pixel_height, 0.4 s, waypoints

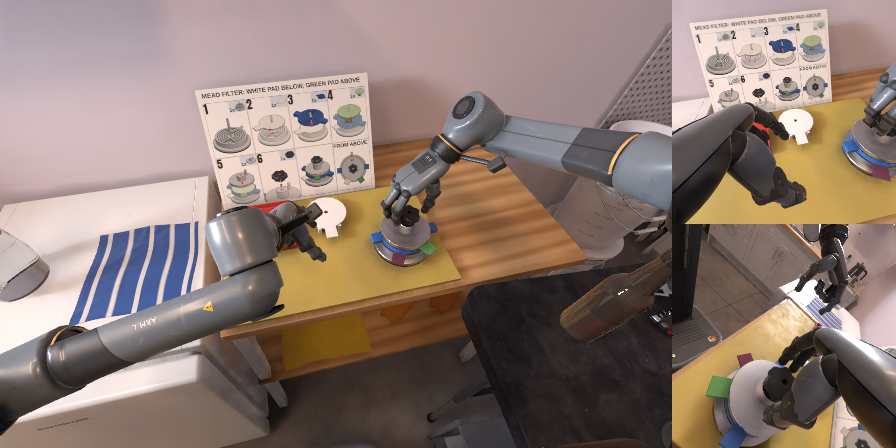R 160 503 454, 0 100 -2, -93 0 -36, 58, tips 17 9 124, 27 84 125, 6 84 124, -13 40 67. L -44 474 359, 50 86 11, 35 -8 -93, 42, tips 17 -6 124, 27 -86 125, 6 -44 75, -13 -40 66. Base. Head -5 50. Camera 628, 0 77 64, 100 0 0

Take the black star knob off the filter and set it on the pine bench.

R409211126501555501499t500499500i500500500m500500500r500500499 L312239154500500500499t500500500i500500500m500500500r500500500 B500500500 E500499
